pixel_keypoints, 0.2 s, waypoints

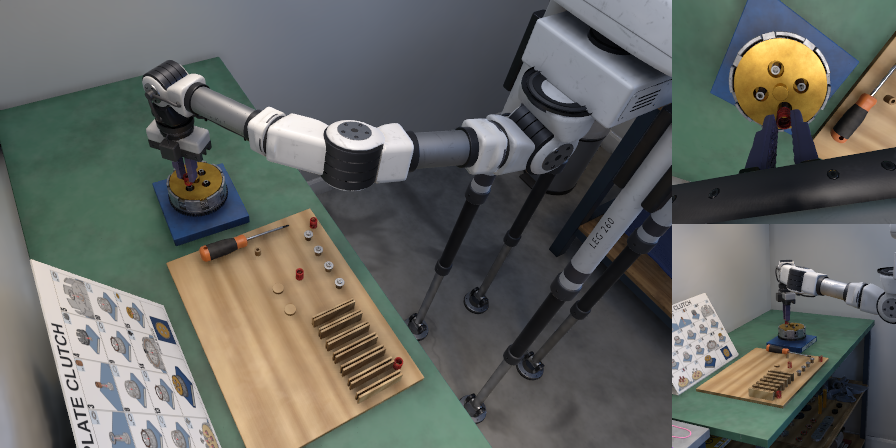R -311 -105 1082, -7 63 78, 95 29 -15, 16. Base. Camera 933, 7 -62 -78

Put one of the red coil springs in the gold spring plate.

R341360500347423499356427501 B500500500
